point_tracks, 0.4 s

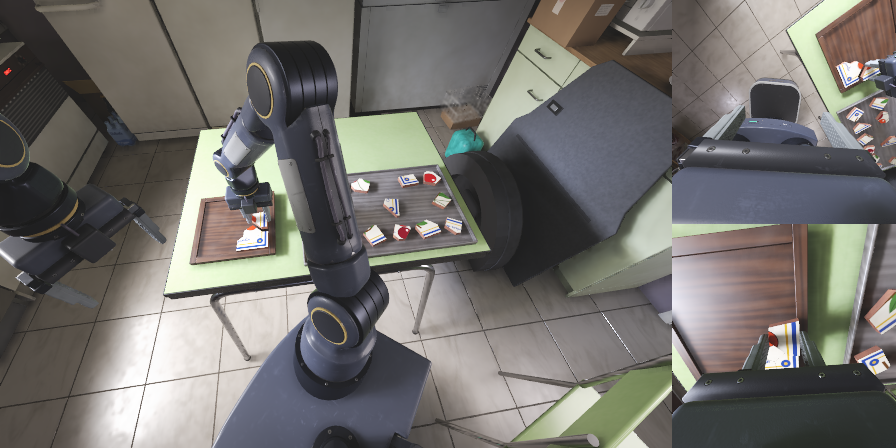R -225 -19 778, 0 57 82, 99 -11 8, 43. L -320 63 403, 0 57 82, 49 -72 49, 110. Base. Head -60 55. Camera 686, 0 -57 -82
0: (246.3, 189.0, 0.680)
1: (246.7, 217.9, 0.776)
2: (268.6, 215.4, 0.781)
10: (54.5, 218.6, 0.304)
11: (158.5, 233.2, 0.435)
12: (81.7, 301.8, 0.371)
base: (0.000, 0.000, 0.000)
head: (-1.053, 0.968)

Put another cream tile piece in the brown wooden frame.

0: (245.9, 189.8, 0.681)
1: (248.1, 218.3, 0.778)
2: (266.4, 216.3, 0.782)
10: (54.4, 218.7, 0.304)
11: (158.4, 233.1, 0.435)
12: (81.7, 301.8, 0.371)
head: (-1.052, 0.968)
